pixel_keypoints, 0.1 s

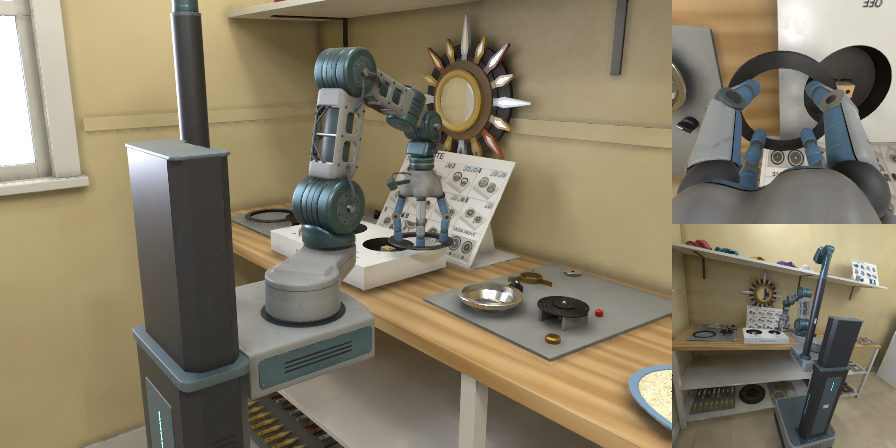R 208 22 1476, 2 97 25, 15 -25 96, 87, tips 0 -55 166, 53 0 167, 0 51 167, -53 0 167. Base. Camera 505, -2 -97 -25

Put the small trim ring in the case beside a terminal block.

R564437525562522501565495546t500431471i581500460m500583460r419500460
